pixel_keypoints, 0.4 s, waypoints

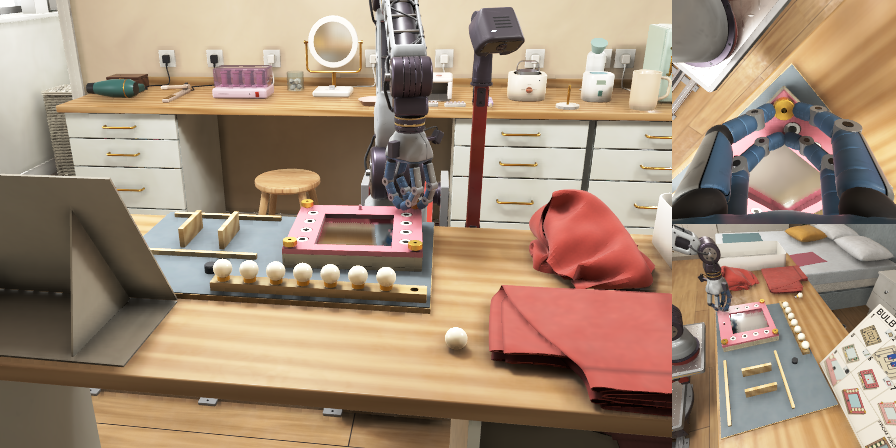R 147 -44 1304, 3 93 37, 64 27 -72, 18, tips 18 -16 146, 18 17 146, -18 6 142, -18 -6 142. Base. Camera 1314, -2 -93 -37

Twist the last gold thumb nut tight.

R569377511568460509567465514t500512496i500482494m500495498r500506498 B500500500
